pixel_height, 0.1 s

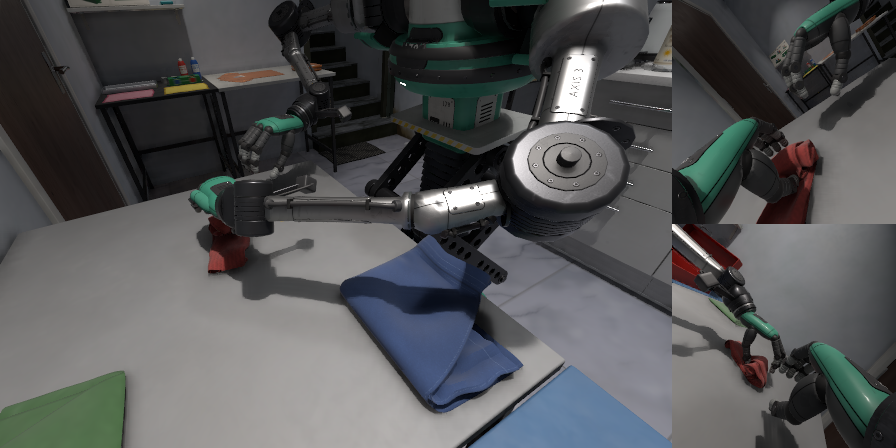R -165 262 593, -38 82 -44, -54 -58 -61, 41, tips 14 19 124, 21 74 125, 4 74 125, -13 75 122, -27 77 110. L -223 312 491, -33 85 40, 53 52 -67, 46, tips 15 -18 124, 21 -80 125, 4 -79 125, -12 -78 122, -28 -80 110. Base. Camera 487, -3 57 82, 100 5 0

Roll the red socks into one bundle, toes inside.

R263169226500500500501t500500500i500500500m500501500r500500500l500500500 L228217175492500493516t500515499i500498500m500499500r500497500l500497500 B500500500
